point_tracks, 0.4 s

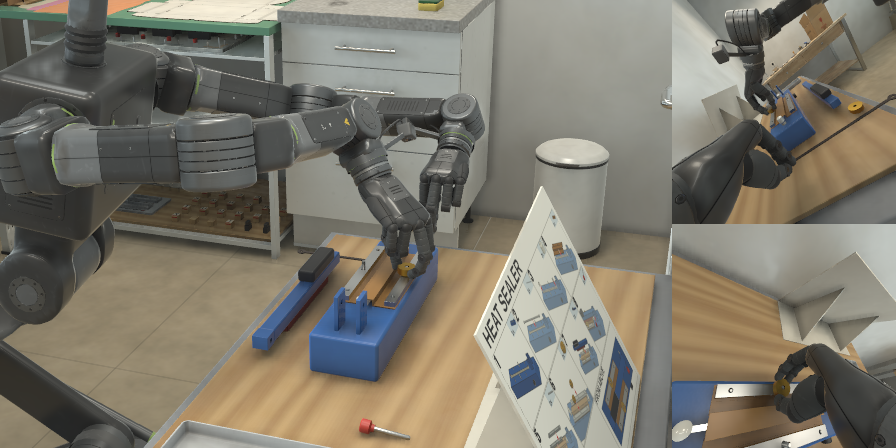R 106 60 1546, 2 92 39, 66 28 -70, 18, tips 11 31 124, 25 62 125, 6 67 126, -10 41 57, -22 41 51. L 159 1 1762, -12 99 3, 31 1 95, 0, tips 13 -42 124, 24 -47 125, 6 -53 125, -10 -42 60, -22 -41 54. Base. Camera 753, -1 -92 -39
0: (406.2, 188.5, 1.499)
1: (396.8, 259.3, 1.559)
2: (414.8, 267.0, 1.532)
3: (0.011, 0.031, 0.124)
4: (0.025, 0.062, 0.125)
5: (0.006, 0.067, 0.126)
6: (-0.010, 0.041, 0.057)
7: (-0.022, 0.041, 0.051)
10: (436.7, 154.2, 1.758)
11: (429.3, 223.8, 1.771)
12: (426.7, 223.8, 1.752)
13: (0.013, -0.042, 0.124)
14: (0.024, -0.047, 0.125)
15: (0.006, -0.053, 0.125)
16: (-0.010, -0.042, 0.060)
17: (-0.022, -0.041, 0.054)
base: (0.000, 0.000, 0.000)

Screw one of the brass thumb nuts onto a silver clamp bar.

0: (405.2, 188.3, 1.497)
1: (394.5, 258.8, 1.558)
2: (413.3, 267.3, 1.529)
3: (0.010, 0.031, 0.124)
4: (0.025, 0.064, 0.125)
5: (0.006, 0.069, 0.126)
6: (-0.009, 0.040, 0.057)
7: (-0.022, 0.041, 0.052)
10: (436.4, 154.1, 1.758)
11: (429.1, 223.8, 1.771)
12: (426.5, 223.7, 1.752)
13: (0.014, -0.046, 0.123)
14: (0.025, -0.050, 0.125)
15: (0.006, -0.052, 0.124)
16: (-0.010, -0.041, 0.059)
17: (-0.021, -0.041, 0.054)
